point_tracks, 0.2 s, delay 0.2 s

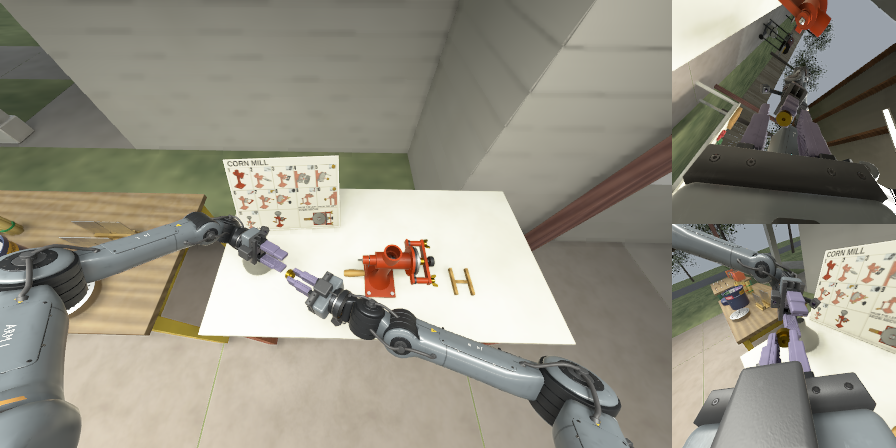R -107 141 589, -84 -34 42, 53 -67 53, 17. L -155 105 634, 87 43 -24, 21 -77 -60, 40. Base. Camera 830, 0 -53 -85
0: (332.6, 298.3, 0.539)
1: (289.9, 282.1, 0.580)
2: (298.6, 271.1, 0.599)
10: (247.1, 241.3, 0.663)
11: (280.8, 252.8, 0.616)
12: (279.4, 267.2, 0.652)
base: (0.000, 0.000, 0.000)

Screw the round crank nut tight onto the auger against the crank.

0: (327.5, 298.9, 0.548)
1: (286.7, 277.2, 0.581)
2: (291.7, 271.3, 0.592)
10: (239.3, 240.4, 0.660)
11: (272.1, 250.4, 0.610)
12: (268.1, 268.2, 0.632)
